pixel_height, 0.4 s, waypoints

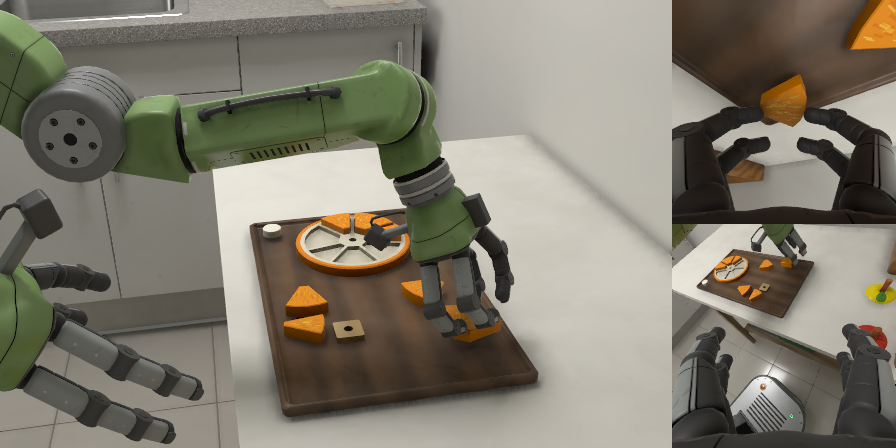R -169 344 481, 55 63 55, 62 13 -78, 126, tips 18 -74 147, 18 74 147, -18 74 147, -18 -74 147. L 151 468 701, 41 89 -19, 41 0 91, 39, tips 18 27 131, 18 -28 131, -18 -22 129, -18 23 129. Camera 518, -1 45 89, 100 2 0

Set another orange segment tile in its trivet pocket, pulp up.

R123349173 L456281067500465500498t500499499i500501499m500496500r500503501
